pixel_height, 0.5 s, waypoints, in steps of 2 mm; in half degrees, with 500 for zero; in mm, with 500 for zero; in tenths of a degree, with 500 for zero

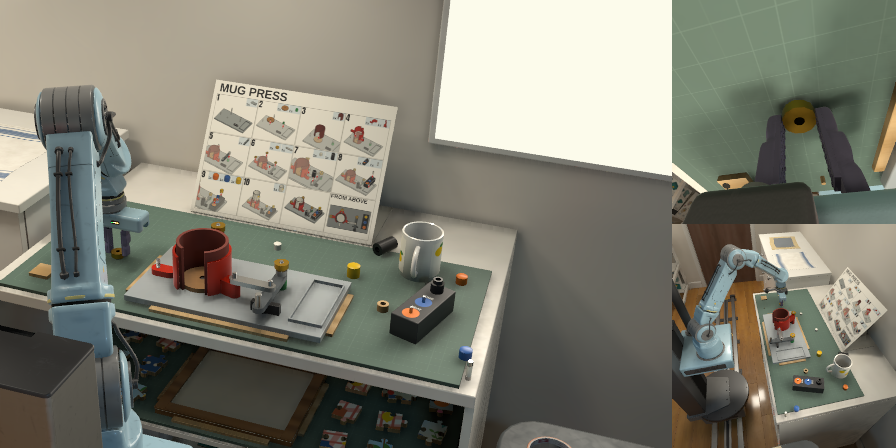R -401 871 1532, 1 100 0, 96 -1 -29, 25. Base. Camera 1762, 2 46 89, 100 -5 0

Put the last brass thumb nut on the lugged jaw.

R117233463501517501475
